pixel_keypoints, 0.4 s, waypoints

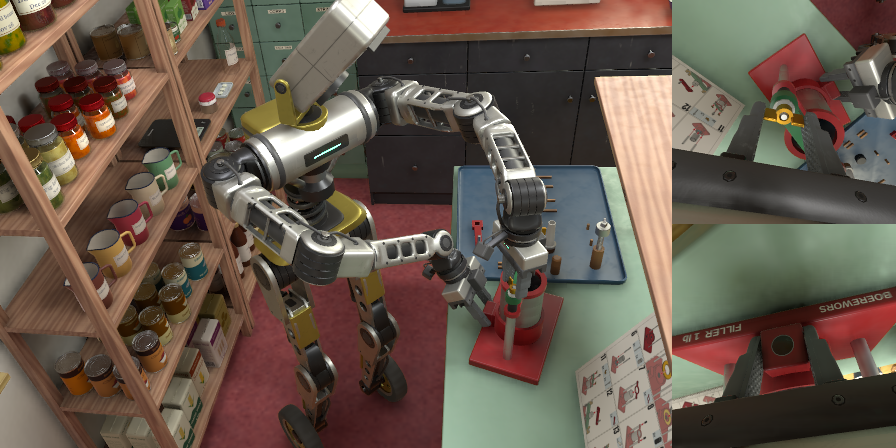R 334 197 1419, 60 74 31, 44 -63 64, 39. L 334 111 1203, 11 75 65, -30 -60 74, 38. Base. Camera 2031, -11 -75 -65

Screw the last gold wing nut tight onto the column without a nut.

R620574500647643503652621497 L681517501668570504685606497 B500500500
